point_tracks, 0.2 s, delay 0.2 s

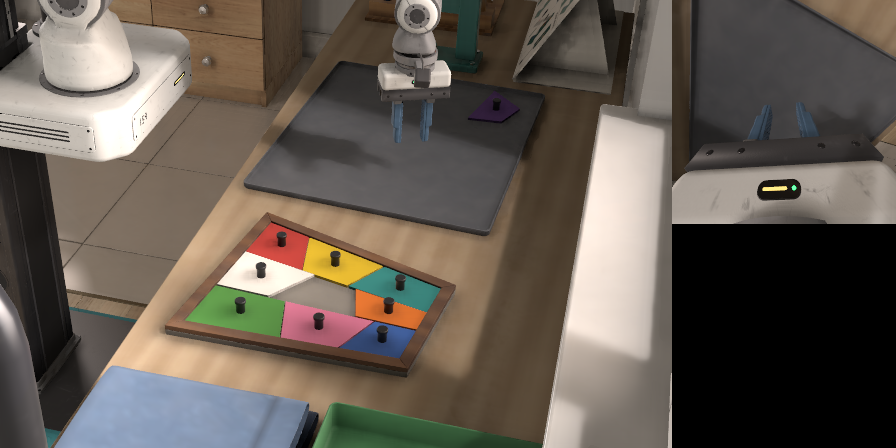R 124 -151 1830, -2 83 56, -99 7 -13, 34. Base. Camera 984, 1 -83 -56
0: (413.7, 66.6, 1.763)
1: (425.7, 131.3, 1.834)
2: (393.6, 133.3, 1.826)
base: (0.000, 0.000, 0.000)

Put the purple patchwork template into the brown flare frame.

0: (456.1, 40.3, 1.849)
1: (466.0, 102.3, 1.921)
2: (436.0, 105.1, 1.912)
